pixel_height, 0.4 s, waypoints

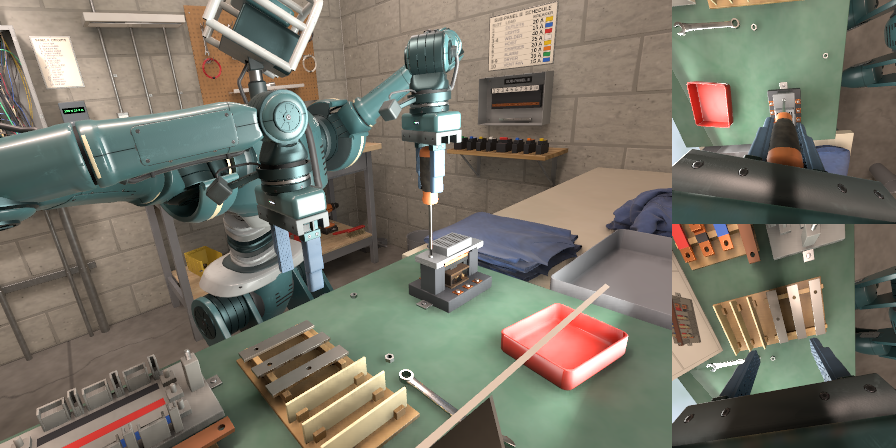R -74 228 473, 0 100 0, -59 0 81, 70. L 150 165 645, -1 100 -1, -33 1 95, 29. Base. Camera 401, -3 33 94, 99 10 0

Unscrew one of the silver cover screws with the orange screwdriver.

R299271172500500500500 L428186229502393500471 B500500500
